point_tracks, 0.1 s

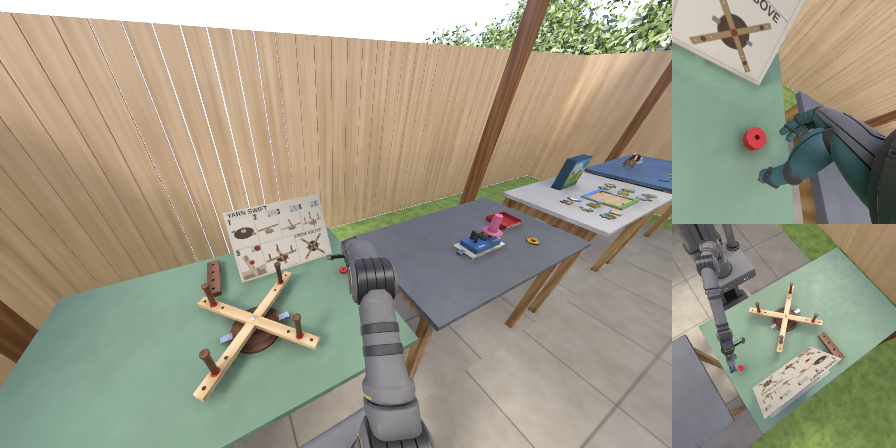R 55 177 949, 0 84 55, 14 -54 83, 54, tips 13 6 104, 18 73 105, 3 72 105. Base. Camera 727, 0 -84 -55
0: (348.9, 242.5, 0.884)
1: (347.3, 271.2, 0.918)
2: (348.8, 259.0, 0.980)
3: (0.013, 0.006, 0.104)
4: (0.018, 0.073, 0.105)
5: (0.003, 0.072, 0.105)
base: (0.000, 0.000, 0.000)

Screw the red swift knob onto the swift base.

0: (343.6, 241.1, 0.905)
1: (342.9, 269.2, 0.939)
2: (342.9, 257.3, 1.002)
5: (0.004, 0.073, 0.105)
